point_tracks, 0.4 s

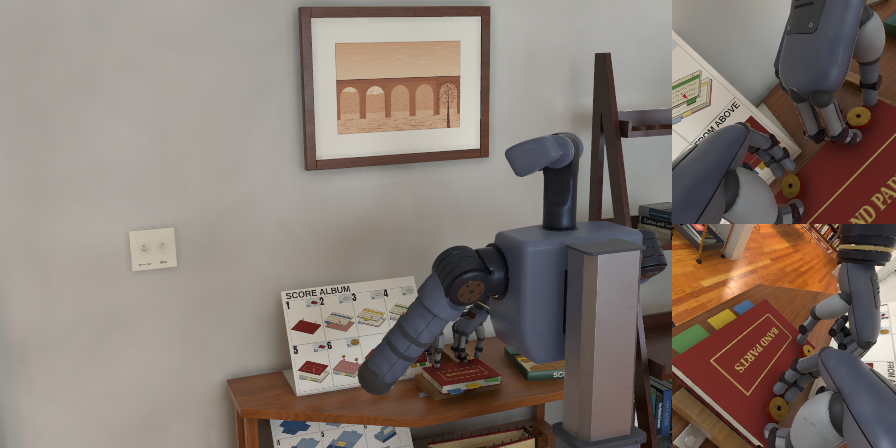R 389 383 2117, 4 98 21, -89 13 -44, 31, tips 15 24 124, 24 70 126, 6 69 125, -10 40 66, -21 39 59. L 283 391 2083, 4 98 21, 9 20 -98, 31, tips 15 -24 124, 24 -69 126, 6 -69 125, -10 -40 66, -22 -39 59. Base. Camera 886, -3 -98 -20
0: (468.7, 315.8, 2.092)
1: (475.9, 353.3, 2.128)
2: (461.9, 357.0, 2.106)
3: (0.015, 0.024, 0.124)
4: (0.024, 0.070, 0.126)
5: (0.006, 0.069, 0.125)
6: (-0.010, 0.040, 0.066)
7: (-0.021, 0.039, 0.059)
10: (433.6, 320.1, 2.059)
11: (436.0, 363.5, 2.059)
12: (432.1, 356.6, 2.108)
13: (0.015, -0.024, 0.124)
14: (0.024, -0.069, 0.126)
15: (0.006, -0.069, 0.125)
16: (-0.010, -0.040, 0.066)
17: (-0.022, -0.039, 0.059)
base: (0.000, 0.000, 0.000)

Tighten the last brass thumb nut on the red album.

0: (468.7, 315.3, 2.092)
1: (474.1, 352.3, 2.132)
2: (463.0, 357.1, 2.100)
6: (-0.010, 0.041, 0.065)
7: (-0.022, 0.039, 0.060)
10: (433.8, 320.2, 2.059)
11: (438.0, 363.4, 2.060)
12: (430.2, 357.1, 2.107)
14: (0.024, -0.070, 0.126)
17: (-0.021, -0.039, 0.060)
